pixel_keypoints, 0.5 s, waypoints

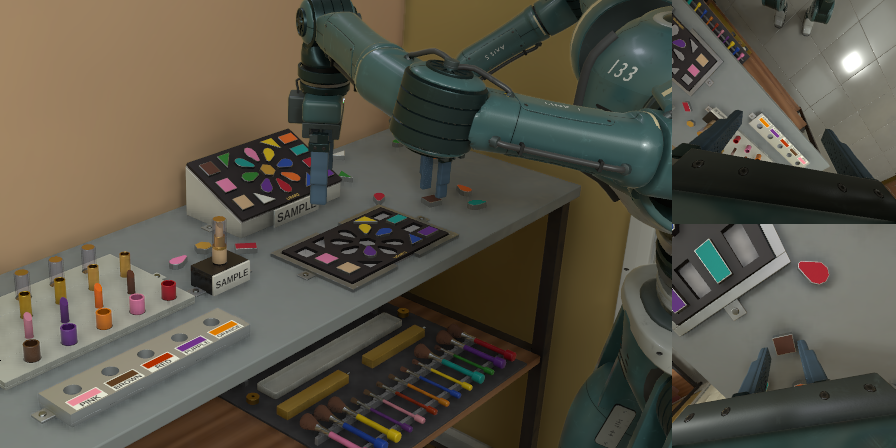R 184 -70 2073, -5 91 41, -53 -37 76, 38. L -18 -62 1440, -4 91 42, -6 42 -91, 110. Base. Camera 1672, 3 -91 -42

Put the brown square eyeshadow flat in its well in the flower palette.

R600367503603463504587448502 L488298500 B500500500
